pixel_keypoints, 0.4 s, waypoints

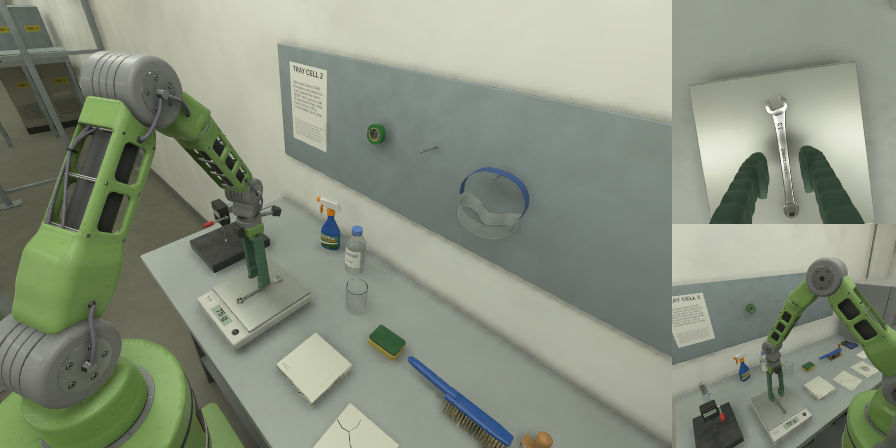R -249 168 1075, -1 81 59, 68 44 -59, 36. Camera 883, 2 -81 -58

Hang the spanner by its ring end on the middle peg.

R420550523419583521428598522
